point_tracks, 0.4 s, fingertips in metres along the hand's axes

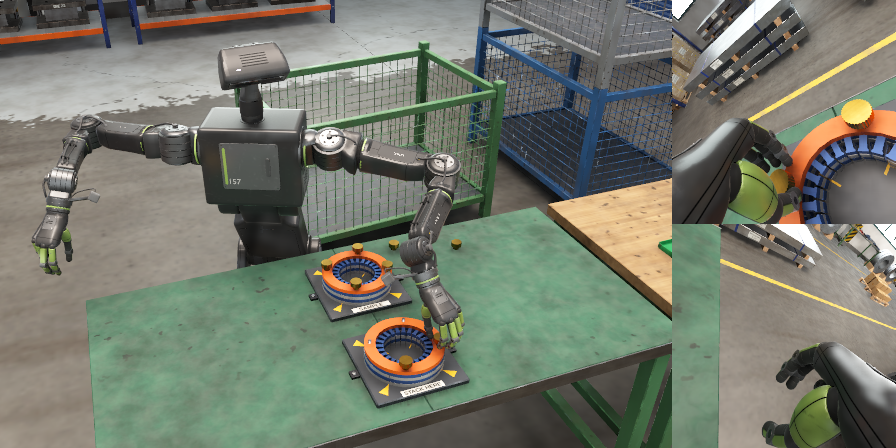R -734 107 1832, 2 85 53, -26 52 -82, 46, tips 15 17 125, 23 77 125, 6 77 125, -10 41 66, -21 39 60. L 245 281 1673, 3 85 53, -54 -43 72, 29, tips 16 -27 124, 21 -67 124, 4 -75 125, -13 -75 122, -28 -73 110. Base. Camera 1217, -1 -85 -53
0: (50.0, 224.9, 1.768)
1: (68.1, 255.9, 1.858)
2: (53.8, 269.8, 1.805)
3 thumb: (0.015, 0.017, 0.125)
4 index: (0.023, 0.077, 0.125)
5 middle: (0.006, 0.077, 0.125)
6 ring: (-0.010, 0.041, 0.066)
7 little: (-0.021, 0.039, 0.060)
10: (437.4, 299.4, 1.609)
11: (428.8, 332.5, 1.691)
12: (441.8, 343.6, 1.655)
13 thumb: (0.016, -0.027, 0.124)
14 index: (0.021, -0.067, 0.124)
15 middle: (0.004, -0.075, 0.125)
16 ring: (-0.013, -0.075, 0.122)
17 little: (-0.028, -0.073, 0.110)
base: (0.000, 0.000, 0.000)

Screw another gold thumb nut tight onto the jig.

0: (51.1, 224.2, 1.768)
1: (69.0, 255.2, 1.858)
2: (54.8, 269.1, 1.805)
5 middle: (0.006, 0.078, 0.125)
10: (440.5, 296.9, 1.617)
11: (431.8, 330.2, 1.698)
12: (444.4, 340.8, 1.664)
13 thumb: (0.016, -0.030, 0.123)
14 index: (0.021, -0.067, 0.125)
15 middle: (0.004, -0.073, 0.125)
16 ring: (-0.013, -0.067, 0.122)
17 little: (-0.027, -0.069, 0.110)
base: (0.000, 0.000, 0.001)
